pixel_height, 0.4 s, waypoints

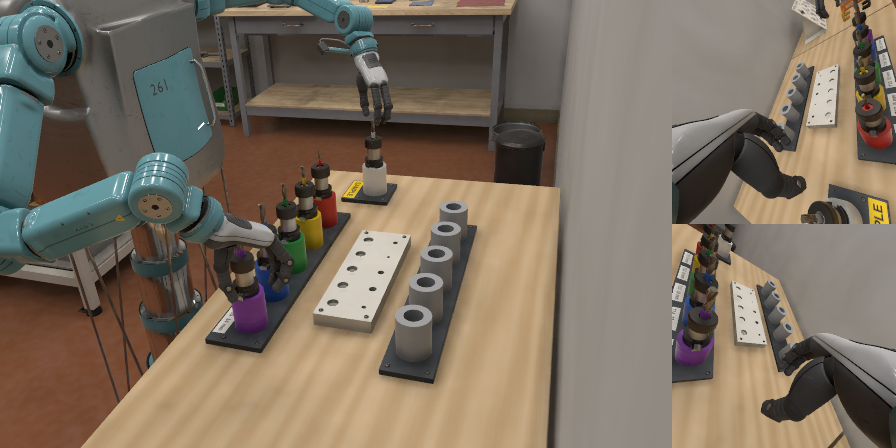R -153 509 771, 1 100 0, 89 0 45, 50, tips 16 14 125, 24 79 125, 7 79 125. L 57 465 1397, 0 100 0, -44 0 90, 50, tips 15 -14 124, 24 -79 125, 6 -79 125. Base. Camera 702, -3 47 88, 100 6 0

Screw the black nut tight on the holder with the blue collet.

done
